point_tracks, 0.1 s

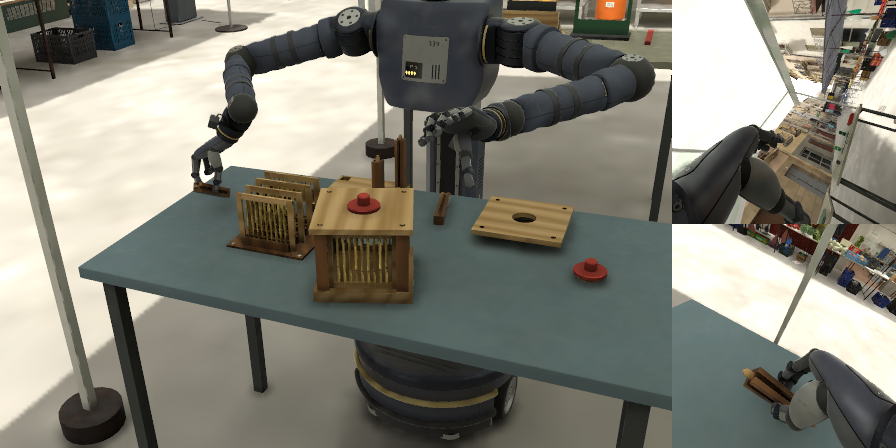R -323 -94 1817, 3 98 20, -91 -6 41, 19, tips 14 28 125, 25 61 127, 6 63 125, -10 42 57, -22 42 51. L 191 -108 1223, -26 75 -60, 70 57 42, 96, tips 15 12 123, 21 -106 124, 4 -106 125, -13 -107 122, -28 -104 102. Base. Camera 783, -5 -90 -44
0: (204.4, 138.4, 1.793)
1: (213.9, 186.3, 1.809)
2: (201.0, 185.7, 1.825)
3: (0.014, 0.028, 0.125)
4: (0.025, 0.061, 0.127)
5: (0.006, 0.063, 0.125)
6: (-0.010, 0.042, 0.057)
7: (-0.022, 0.042, 0.051)
10: (457.9, 112.8, 1.295)
11: (468.6, 179.8, 1.247)
12: (425.0, 138.2, 1.198)
13: (0.015, 0.012, 0.123)
14: (0.021, -0.106, 0.124)
15: (0.004, -0.106, 0.125)
16: (-0.013, -0.107, 0.122)
17: (-0.028, -0.104, 0.102)
base: (0.000, 0.000, 0.000)

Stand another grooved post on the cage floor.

0: (212.2, 135.6, 1.800)
1: (216.7, 183.5, 1.803)
2: (208.5, 183.5, 1.813)
3: (0.016, 0.038, 0.122)
4: (0.023, 0.053, 0.124)
5: (0.006, 0.060, 0.124)
6: (-0.011, 0.042, 0.057)
7: (-0.021, 0.041, 0.052)
10: (458.0, 112.7, 1.295)
11: (468.6, 179.8, 1.247)
12: (425.1, 138.2, 1.198)
